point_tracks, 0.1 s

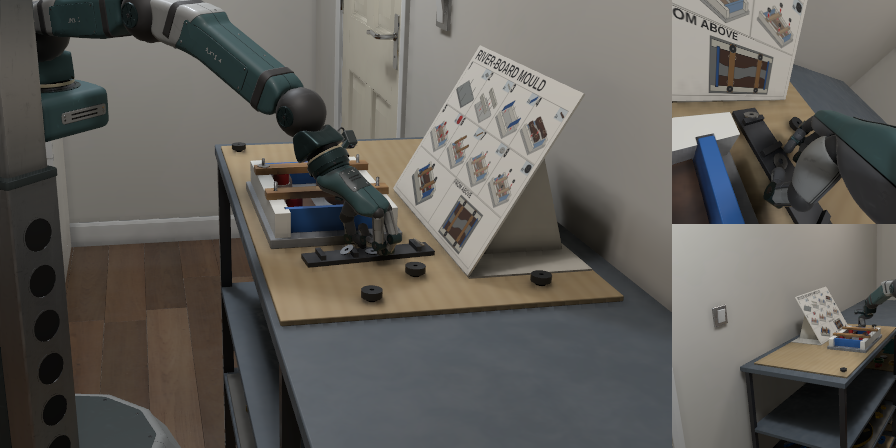R 53 45 1428, 9 92 38, 67 23 -71, 15, tips 17 26 107, 17 68 108, 6 44 74. Base. Camera 1405, 2 -94 -34
0: (364.2, 178.1, 1.383)
1: (362.3, 250.0, 1.440)
2: (378.3, 255.7, 1.416)
3: (0.017, 0.026, 0.107)
4: (0.017, 0.068, 0.108)
5: (0.006, 0.044, 0.074)
base: (0.000, 0.000, 0.000)

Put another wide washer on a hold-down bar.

0: (364.2, 181.4, 1.384)
1: (362.3, 253.0, 1.442)
2: (378.3, 258.8, 1.418)
